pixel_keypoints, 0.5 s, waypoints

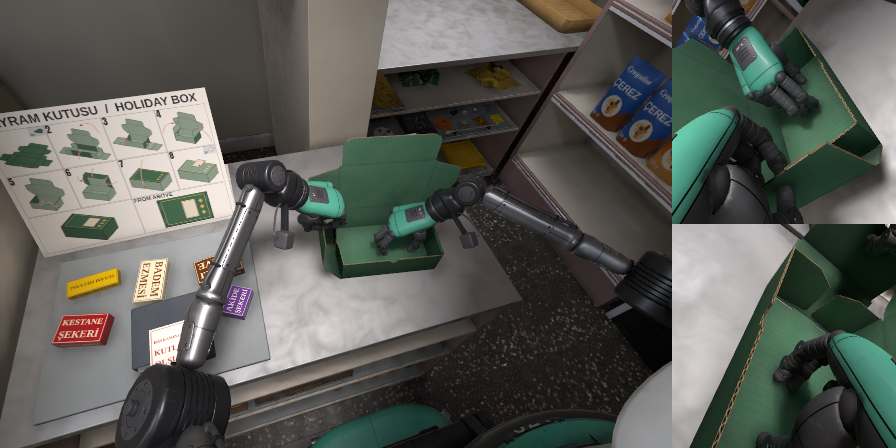R 146 57 805, -5 57 82, -100 0 -7, 46, tips 15 16 125, 24 78 125, 6 77 125, -10 40 66, -21 39 60. L -23 7 717, -7 43 90, -98 16 -15, 0, tips 17 -33 106, 20 -46 106, 7 -45 63, -10 -43 56, -22 -42 50. Base. Camera 696, 5 -58 -81

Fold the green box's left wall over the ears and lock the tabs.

R571497519570540516550540517t499506499i499500500m500500500r500501499l500500500 L508456502496501499506499500t500497498i501507495m500500501r500501500l500500500 B500500500
